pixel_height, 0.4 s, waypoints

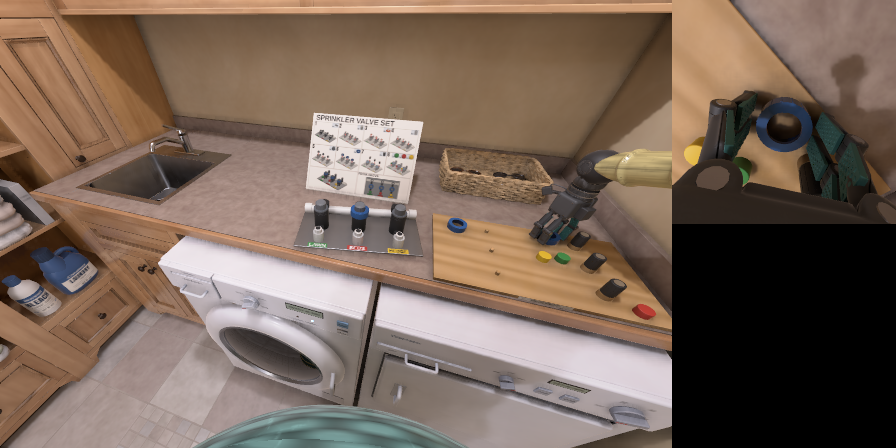R 672 524 569, 0 100 0, 97 1 25, 70. Base. Camera 557, 0 65 76, 100 0 0

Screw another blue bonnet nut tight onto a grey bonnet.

R548234031500500500460 B500500500
